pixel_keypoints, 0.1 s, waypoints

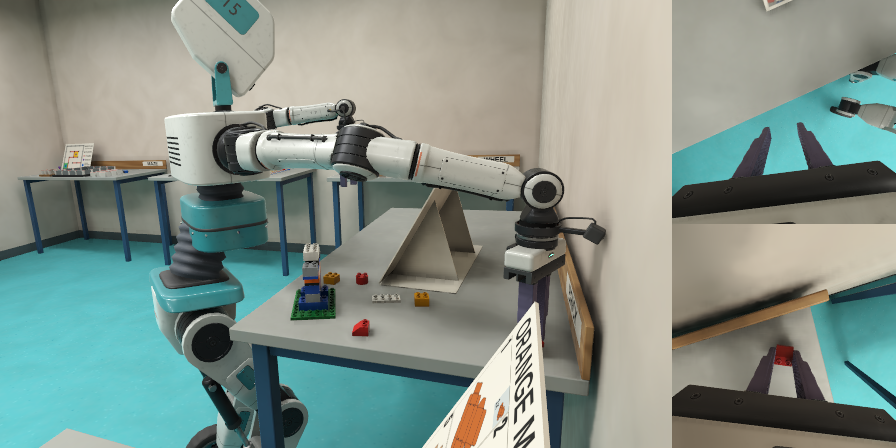R 339 195 793, 5 97 22, -73 18 -66, 30. L 46 -149 1646, 4 97 22, -61 20 -77, 48. Base. Camera 411, -5 -97 -22

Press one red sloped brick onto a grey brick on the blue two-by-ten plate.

R681546541680639527674644553 L510386500506439500517435500 B500500500
